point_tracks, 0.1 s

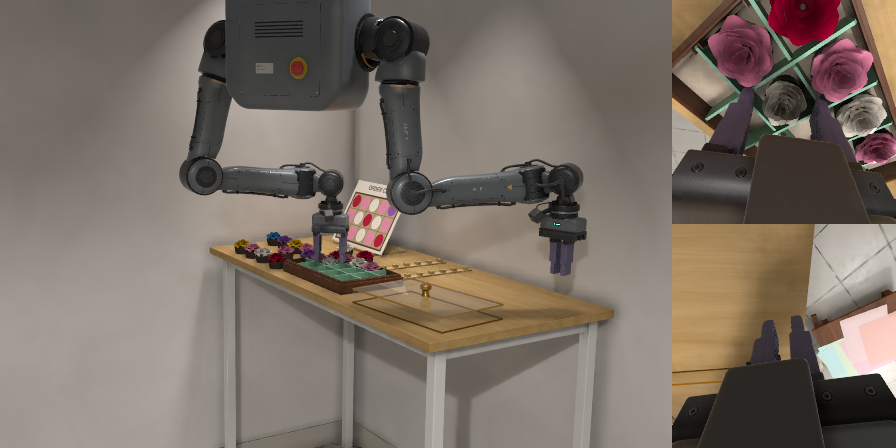R 518 104 1932, -1 99 17, 67 13 -73, 16. L -16 93 2314, -2 99 16, 97 5 -23, 60. Base. Camera 1299, 1 -99 -16
0: (562.5, 216.6, 1.912)
1: (552.8, 266.7, 1.945)
2: (566.4, 269.3, 1.919)
10: (329.7, 213.9, 2.295)
11: (343.1, 257.7, 2.305)
12: (315.1, 255.9, 2.324)
base: (0.000, 0.000, 0.000)

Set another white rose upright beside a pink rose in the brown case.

0: (562.4, 216.6, 1.912)
1: (552.9, 266.7, 1.945)
2: (566.4, 269.3, 1.919)
10: (329.7, 213.7, 2.295)
11: (343.1, 257.6, 2.305)
12: (315.1, 255.7, 2.324)
